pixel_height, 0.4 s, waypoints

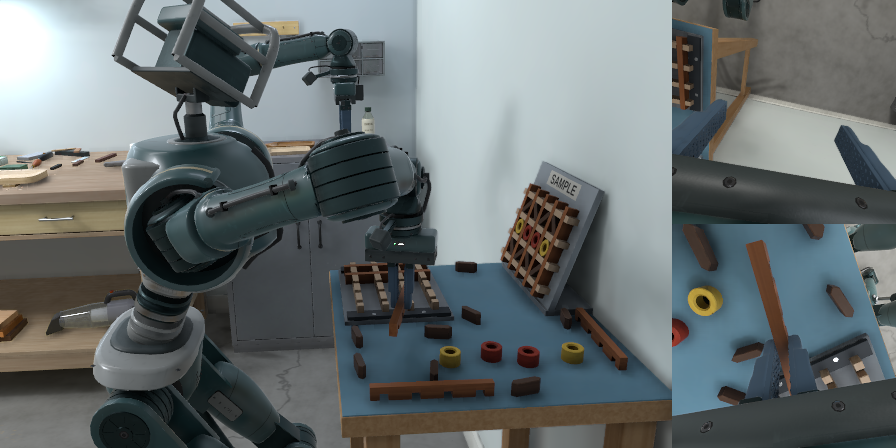R 95 412 904, 0 100 0, -97 0 25, 11. L 16 210 1430, 0 100 0, -4 0 100, 110. Base. Camera 491, -1 29 96, 100 3 0

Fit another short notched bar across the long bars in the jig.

R396279082500554499489 L344132280 B500500500
